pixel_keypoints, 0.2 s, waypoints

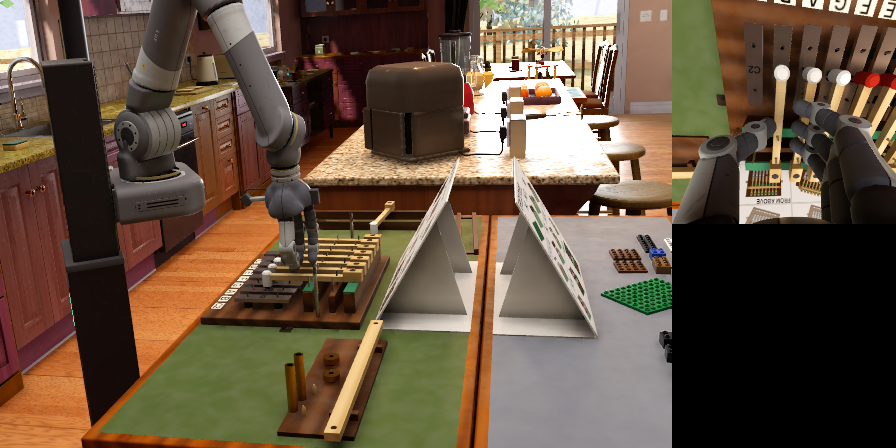R -85 72 1633, 10 94 34, 18 -35 92, 19, tips 0 -23 176, 30 20 178, 0 20 178, -30 20 179. Base. Camera 627, -6 -96 -27

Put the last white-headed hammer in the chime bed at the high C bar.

R452443513456527511460515514t500500500i500500500m500500500r500500500 B500500500
